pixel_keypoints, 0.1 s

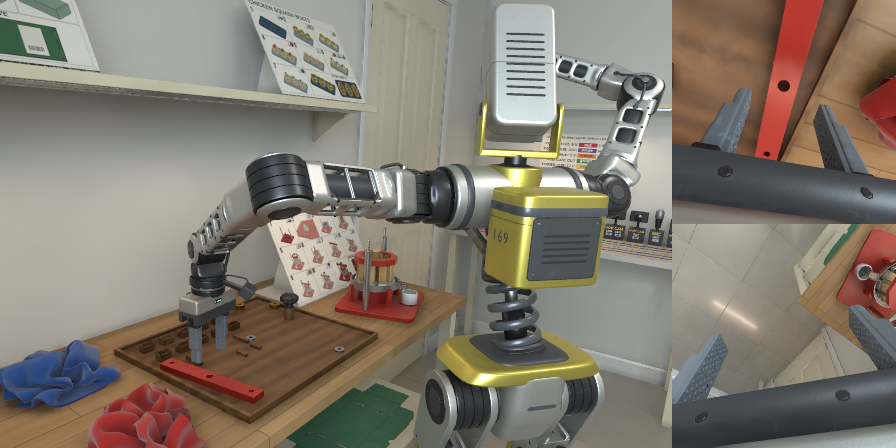R 502 -238 1317, -4 98 20, -97 1 -26, 110. L -252 250 959, -4 98 19, -47 15 -87, 58. Base. Camera 522, 4 -98 -20

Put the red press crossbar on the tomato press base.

R687301500 L372606502363700511383683493 B500500500
